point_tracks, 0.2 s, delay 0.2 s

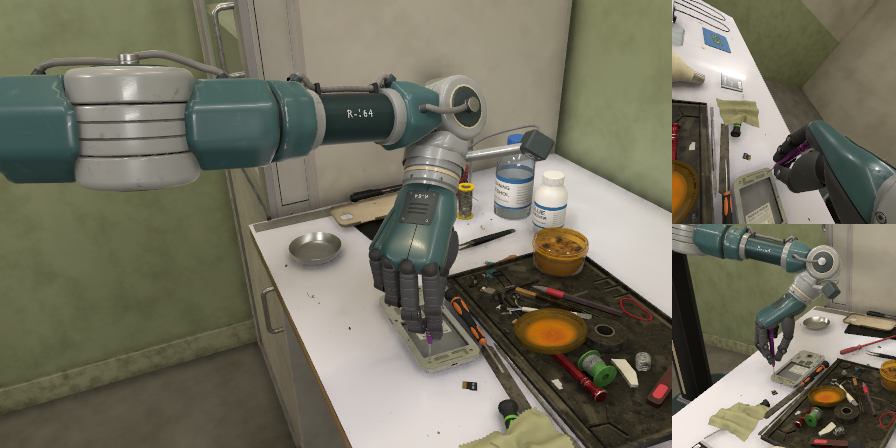R 98 101 594, 8 93 37, -44 36 -82, 0, tips 15 40 124, 24 56 126, 6 51 125, -10 41 61, -21 40 55. Camera 447, -8 -87 -49
0: (426.6, 212.8, 0.549)
1: (431.9, 315.3, 0.602)
2: (426.0, 325.0, 0.585)
3: (0.015, 0.040, 0.124)
4: (0.024, 0.056, 0.126)
5: (0.006, 0.051, 0.125)
6: (-0.010, 0.041, 0.061)
7: (-0.021, 0.040, 0.055)

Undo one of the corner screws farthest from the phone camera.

0: (426.9, 217.6, 0.552)
1: (432.2, 319.3, 0.604)
2: (426.4, 329.1, 0.588)
3: (0.015, 0.042, 0.123)
4: (0.024, 0.053, 0.125)
5: (0.006, 0.050, 0.124)
7: (-0.021, 0.040, 0.056)
